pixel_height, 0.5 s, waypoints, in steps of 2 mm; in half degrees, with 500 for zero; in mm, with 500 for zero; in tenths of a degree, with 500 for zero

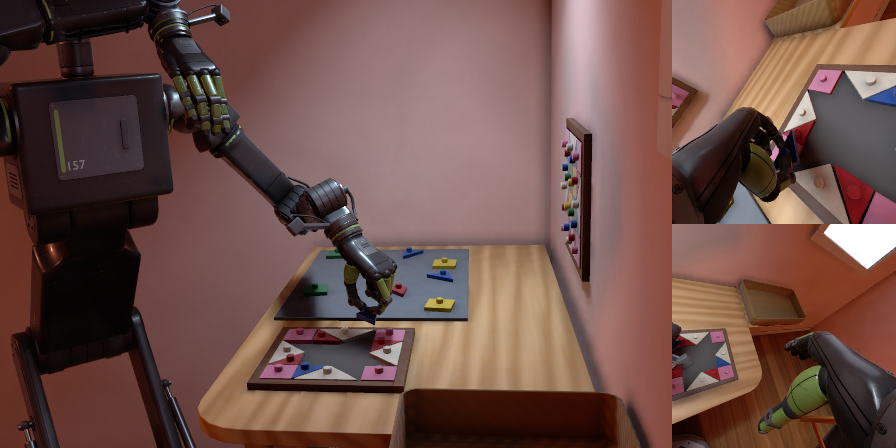R -212 114 1228, 0 100 0, 56 0 -83, 96, tips 15 -12 123, 21 106 124, 4 106 125, -13 107 122, -28 104 102. L 33 475 1319, 0 100 1, -75 -1 66, 3, tips 17 -33 107, 18 -57 108, 7 -45 63, -10 -43 56, -22 -42 50. Base. Camera 1311, -1 23 97, 100 6 0

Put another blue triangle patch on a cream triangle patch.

R204123599500500500500 L370330419500440500497t500497497i501506497m500501500r500500500l500500500 B500500500
